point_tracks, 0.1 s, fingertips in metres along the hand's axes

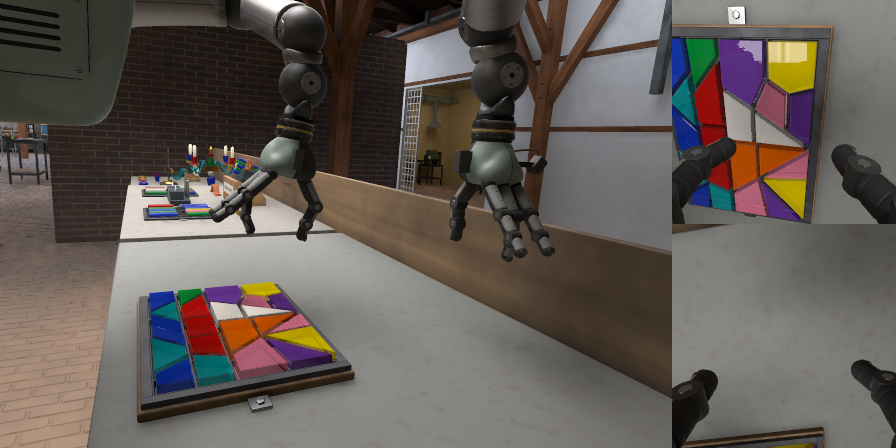R 219 24 650, -5 98 19, 35 19 -92, 99, tips 0 -59 145, 23 102 130, 0 57 147, -23 103 129. L -98 6 711, -19 97 12, 91 14 39, 70, tips 0 45 145, 23 -100 131, 0 -43 147, -23 -100 132. Base. Camera 298, 5 -98 -19
0: (489.0, 158.8, 0.628)
1: (455.6, 230.6, 0.705)
2: (507.7, 248.6, 0.596)
3 thumb: (0.000, -0.059, 0.145)
4 index: (0.023, 0.102, 0.130)
5 middle: (0.000, 0.057, 0.147)
6 ring: (-0.023, 0.103, 0.129)
10: (289.2, 154.8, 0.697)
11: (301.6, 230.3, 0.729)
12: (249.1, 223.0, 0.694)
13 thumb: (0.000, 0.045, 0.145)
14 index: (0.023, -0.100, 0.131)
15 middle: (0.000, -0.043, 0.147)
16 ring: (-0.023, -0.100, 0.132)
base: (0.000, 0.000, 0.000)

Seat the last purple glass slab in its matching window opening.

0: (499.0, 154.8, 0.629)
1: (464.4, 226.9, 0.706)
2: (518.7, 244.3, 0.596)
4 index: (0.023, 0.103, 0.129)
5 middle: (0.000, 0.058, 0.147)
10: (272.8, 141.2, 0.720)
11: (298.3, 214.4, 0.752)
12: (232.7, 209.2, 0.723)
13 thumb: (0.000, 0.058, 0.145)
14 index: (0.023, -0.103, 0.129)
15 middle: (0.000, -0.055, 0.147)
16 ring: (-0.023, -0.104, 0.128)
